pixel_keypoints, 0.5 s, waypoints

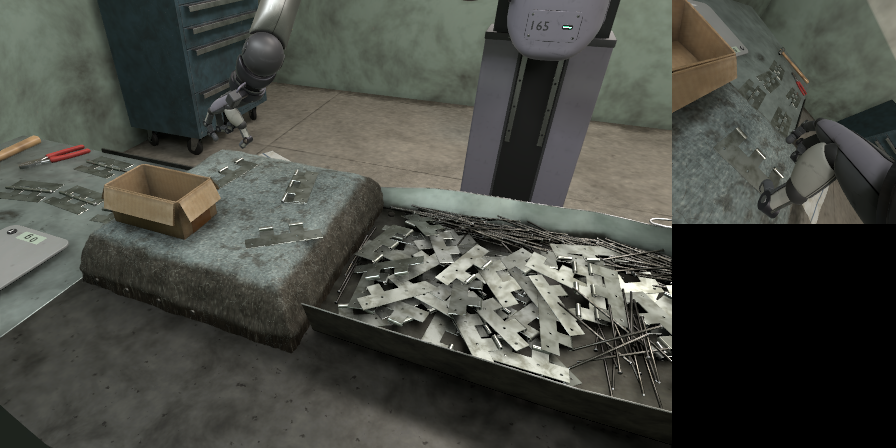R -212 -160 884, 1 84 55, -86 -27 43, 38, tips 12 5 96, 12 74 96, 5 36 62, -8 34 56. Camera 518, 0 -84 -55

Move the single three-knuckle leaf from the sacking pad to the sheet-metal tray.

R388344553408433548385422550t500500500i500500500m500500500r500501500
